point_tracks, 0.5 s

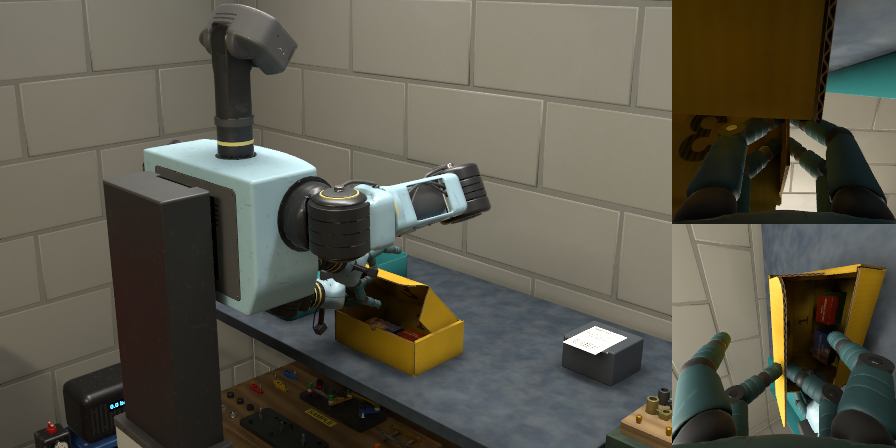R 88 108 1719, 64 29 71, -36 93 -6, 101, tips 19 -64 131, 19 54 131, -19 7 127, -19 -8 127. L 53 148 1887, 71 -2 70, -70 -16 70, 0, tips 18 10 130, 19 -4 129, -19 -7 130, -19 6 130. Base. Camera 1669, -1 -95 -30
0: (340.9, 260.3, 1.633)
1: (388.2, 247.9, 1.723)
2: (367.2, 303.2, 1.715)
3: (0.019, -0.064, 0.131)
4: (0.019, 0.054, 0.131)
5: (-0.019, 0.007, 0.127)
6: (-0.019, -0.008, 0.127)
10: (320.0, 292.5, 1.803)
11: (355.3, 287.5, 1.894)
12: (361.7, 289.4, 1.880)
13: (0.018, 0.010, 0.130)
14: (0.019, -0.004, 0.129)
15: (-0.019, -0.007, 0.130)
16: (-0.019, 0.006, 0.130)
base: (0.000, 0.000, 0.000)

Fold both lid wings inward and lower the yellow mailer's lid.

0: (341.2, 272.7, 1.642)
1: (388.6, 259.6, 1.732)
2: (366.6, 316.8, 1.722)
4: (0.019, 0.059, 0.131)
5: (-0.019, 0.002, 0.125)
6: (-0.019, -0.003, 0.126)
10: (320.3, 292.1, 1.804)
11: (355.4, 287.4, 1.895)
12: (361.8, 289.4, 1.881)
13: (0.018, 0.002, 0.127)
14: (0.019, 0.018, 0.115)
15: (-0.018, 0.003, 0.125)
16: (-0.019, -0.018, 0.114)
